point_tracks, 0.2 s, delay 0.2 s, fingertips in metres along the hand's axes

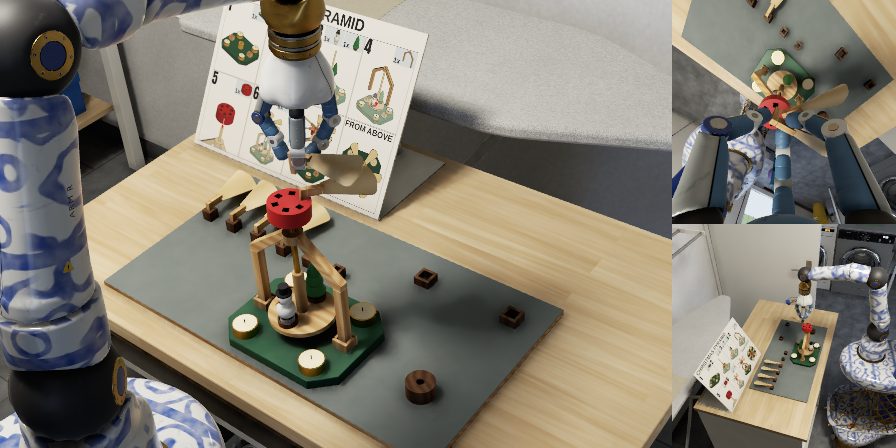R -43 -84 1192, 2 77 64, 87 31 -39, 16, tips 0 -25 147, 11 5 145, -9 4 145. Base. Camera 959, -8 -78 -61
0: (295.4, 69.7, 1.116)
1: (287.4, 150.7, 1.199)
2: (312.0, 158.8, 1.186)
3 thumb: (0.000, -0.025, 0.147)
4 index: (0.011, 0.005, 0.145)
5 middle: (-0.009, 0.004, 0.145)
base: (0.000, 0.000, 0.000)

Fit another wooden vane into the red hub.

0: (296.4, 93.9, 1.096)
1: (295.2, 175.4, 1.178)
2: (308.4, 181.6, 1.168)
4 index: (0.006, 0.004, 0.143)
5 middle: (-0.004, 0.003, 0.142)
